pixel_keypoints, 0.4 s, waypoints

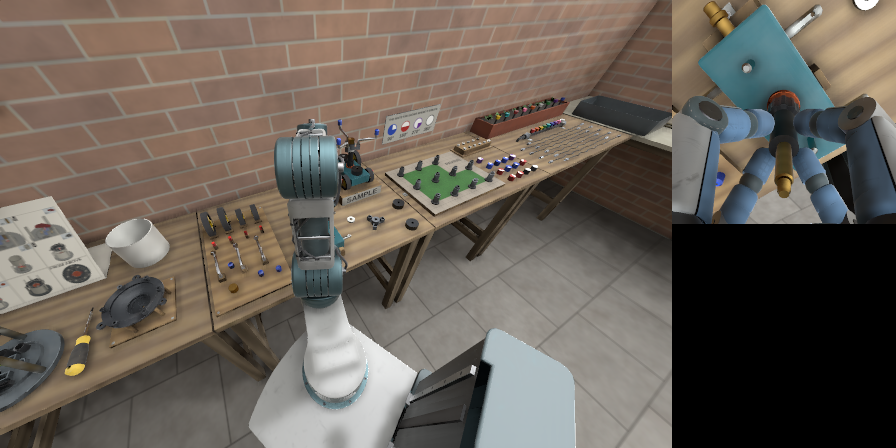R -58 -45 802, 0 69 72, 60 58 -56, 29, tips 0 -24 156, 24 0 157, 0 24 156, -24 0 156. Base. Head -54 46. Camera 1557, 0 -69 -72

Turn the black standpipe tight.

R481439500475477491491483510t500495501i505500501m500504501r496500501 B500500500
